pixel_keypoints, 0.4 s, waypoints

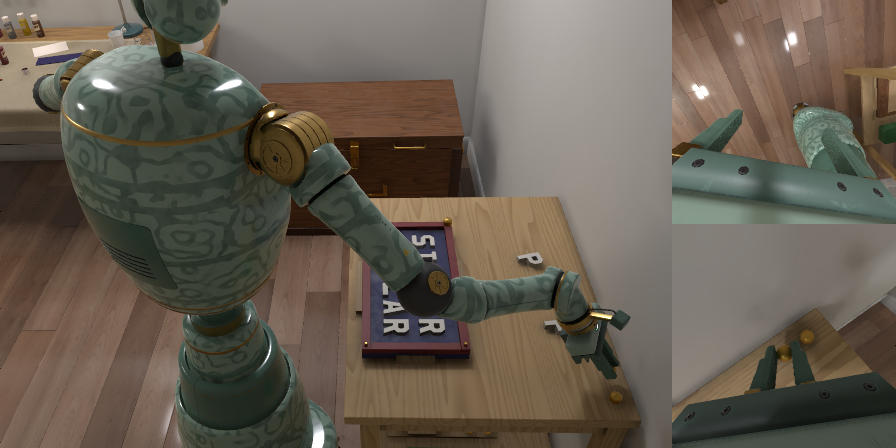R 532 278 1188, 59 75 30, -44 61 -66, 20. L -412 -177 1735, 5 76 65, 84 32 -43, 110. Base. Camera 1055, -5 -76 -65

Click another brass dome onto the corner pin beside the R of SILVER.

R675597527702671505697680520 L346352500 B500500500
